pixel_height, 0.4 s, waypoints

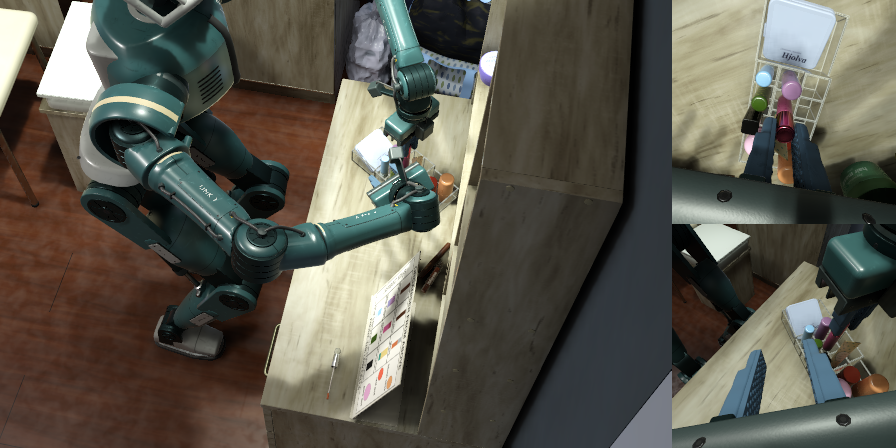R 106 1541 1037, -26 60 76, 84 -24 48, 36. L 161 1600 1147, 0 100 1, 71 -1 70, 16. Base. Camera 1722, 1 86 52, 100 -1 0

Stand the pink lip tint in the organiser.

R383174181 L407150107500500500484 B500500500
